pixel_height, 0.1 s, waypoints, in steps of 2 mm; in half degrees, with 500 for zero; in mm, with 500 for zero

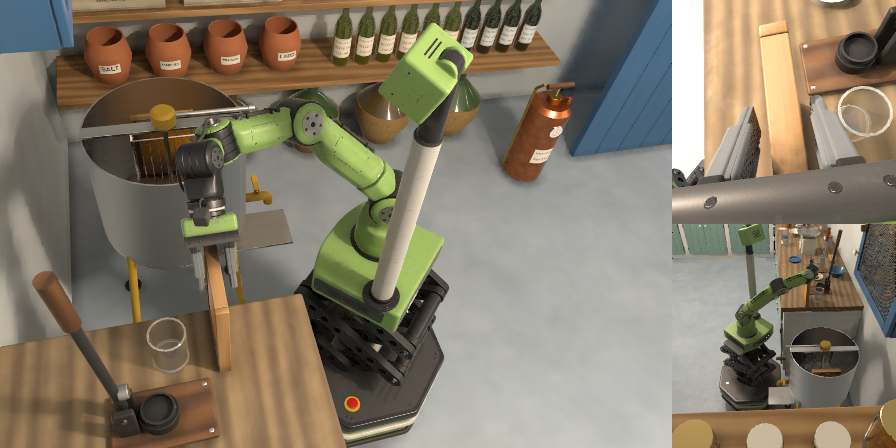R -111 953 637, 19 71 -67, -96 0 -28, 46. Camera 2001, 8 77 64, 99 -11 0

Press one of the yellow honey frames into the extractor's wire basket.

R217284523508500503500
